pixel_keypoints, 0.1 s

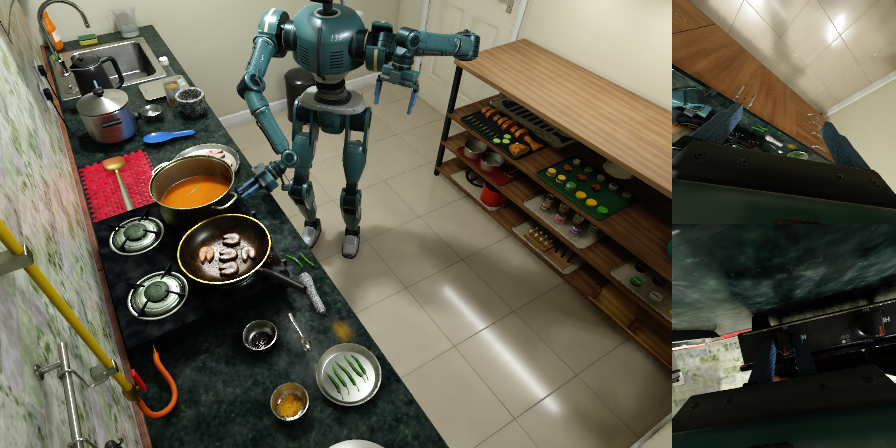R -333 -110 1587, -80 60 -3, 49 63 -60, 25. L 188 -393 1462, -16 85 50, 87 36 -34, 110. Base. Camera 1992, 0 -69 -72

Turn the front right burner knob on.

R434424500406449498409458502 L564267500
